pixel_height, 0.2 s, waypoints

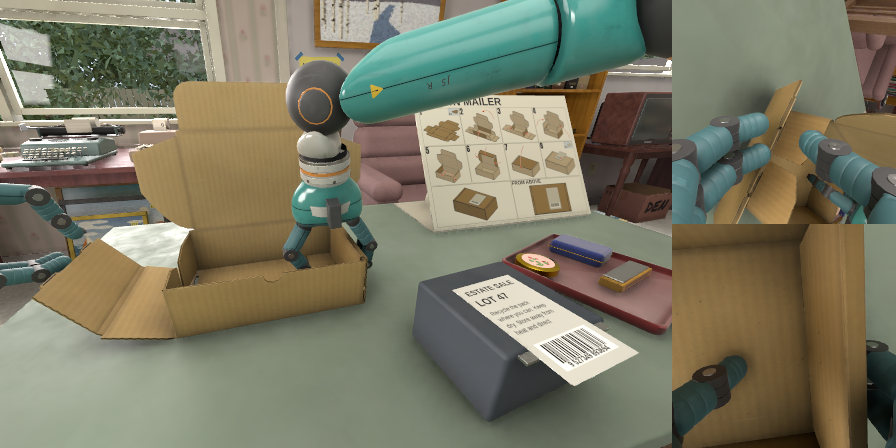R -7 227 370, 4 98 19, 97 -8 23, 53, tips 0 -34 145, 12 36 147, -12 37 147. L -327 155 303, 44 62 65, 36 -79 50, 19, tips 0 19 146, 12 -18 147, -12 -16 146. Base. Camera 250, 0 39 92, 100 0 0

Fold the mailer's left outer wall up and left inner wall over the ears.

R330271017499500499507t500490502i500498501m500496500 L081220121498500500497t500500499i500500500m500506498 B500500500
